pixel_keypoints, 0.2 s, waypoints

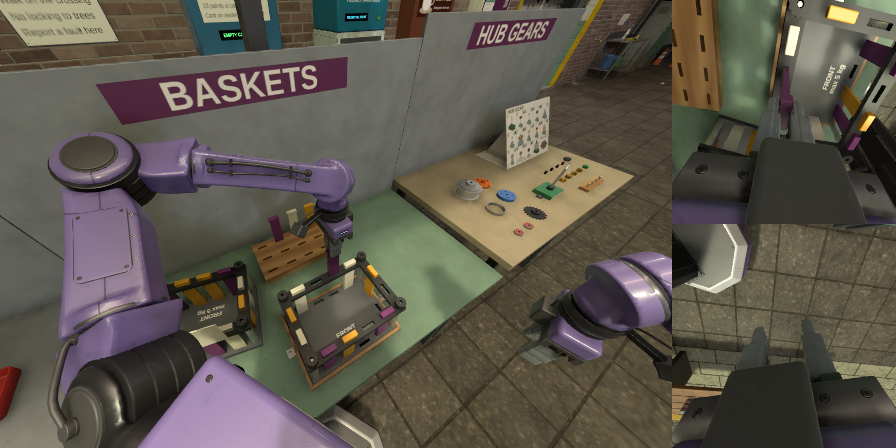R 369 227 421, 0 71 71, 66 -53 53, 38. L -8 64 573, 0 71 71, 51 61 -60, 13. Base. Camera 1510, 0 -71 -71

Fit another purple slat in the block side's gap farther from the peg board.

R742638502691698501697660501 L496522615498567607495560591 B500500499
